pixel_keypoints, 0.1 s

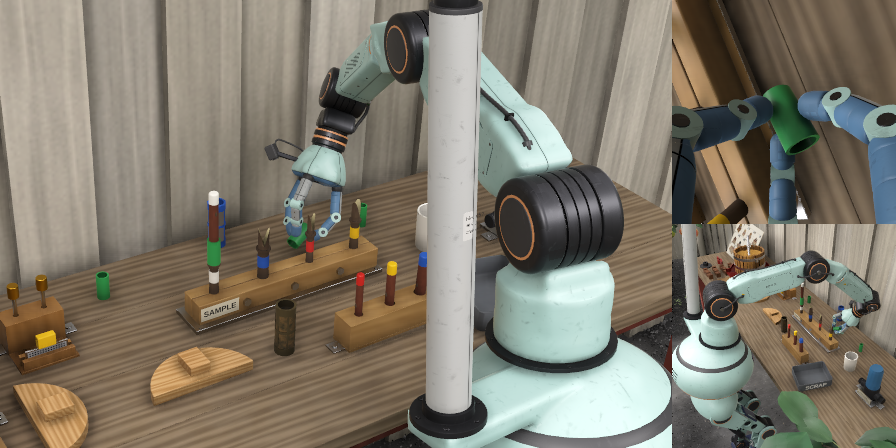R -61 12 1909, -30 95 -3, 34 13 93, 22, tips 0 -17 145, 18 9 145, -18 9 146. Base. Camera 1046, 5 -86 -51

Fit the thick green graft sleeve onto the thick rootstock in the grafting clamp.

R479403491460503504465503496t500501500i494498498m506498497
